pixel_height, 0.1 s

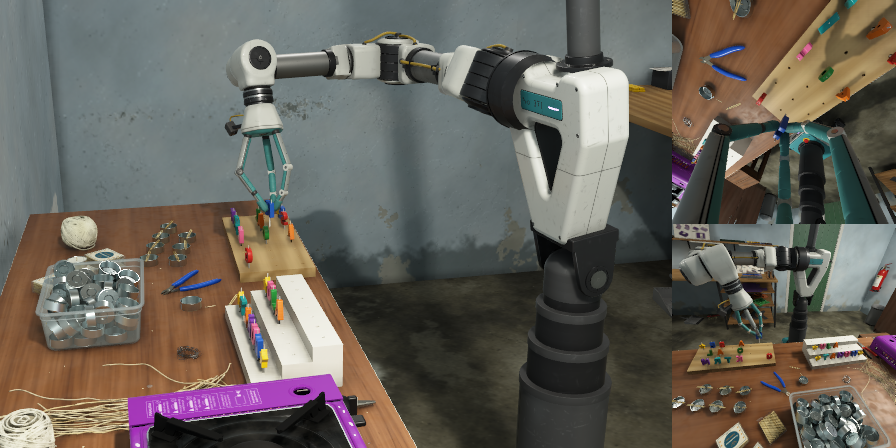R -128 516 1672, 13 94 -32, 90 3 44, 4, tips 0 -14 199, 5 3 198, -4 3 199. Base. Camera 647, 0 31 95, 100 0 0

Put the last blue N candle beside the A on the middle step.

R271204148500460499497t500510497i489493495m511493495 B500500500
